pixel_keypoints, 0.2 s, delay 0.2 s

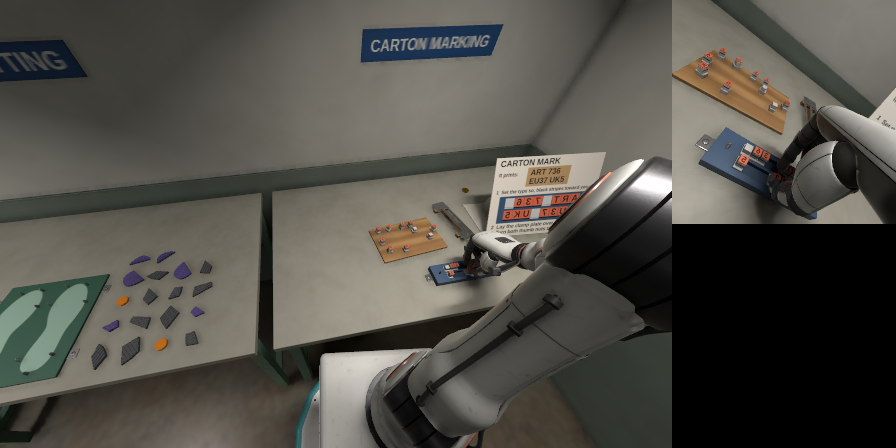R 447 142 785, 1 65 76, -11 -76 64, 5, tips 21 48 176, 22 86 178, 9 62 104, -14 58 93, -30 56 83. Base. Camera 729, 0 -67 -74

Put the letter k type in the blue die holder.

R638512475626555470616538485t500485500i500514500m500500500r500500500l500499501
